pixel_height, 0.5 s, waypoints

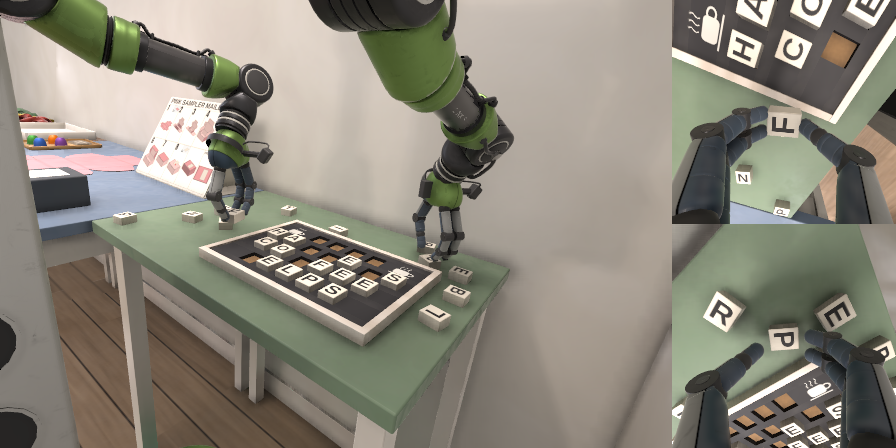R 212 254 653, 1 100 -1, 37 -1 -93, 44, tips 0 -31 146, 12 30 146, -12 30 147. L -184 220 673, 4 100 3, -34 4 -94, 31, tips 0 24 145, 12 -24 146, -12 -24 146. Base. Camera 296, 3 32 95, 100 -9 0

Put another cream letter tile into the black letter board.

R430246042t500501500i500500500m500500500 L290232066501530491485t500494498i500505498m500507498 B500500500
